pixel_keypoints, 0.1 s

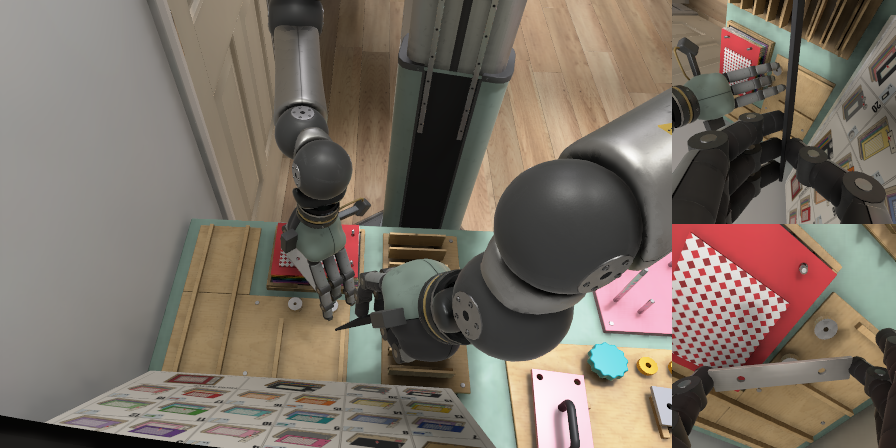R -42 78 814, -10 63 77, 61 65 -45, 104, tips 0 -63 145, 23 78 145, 0 58 147, -23 78 145. L 54 100 553, -28 20 94, 18 97 -15, 0, tips 0 8 144, 23 -7 147, 0 -7 146, -23 -7 146. Base. Camera 783, -2 -58 -82

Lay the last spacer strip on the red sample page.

R510474519492503522509582518t500518502i500500500m500472500r500500500 L599612507537631496532605493t500484493i500509496m500507497r500509496 B500500500
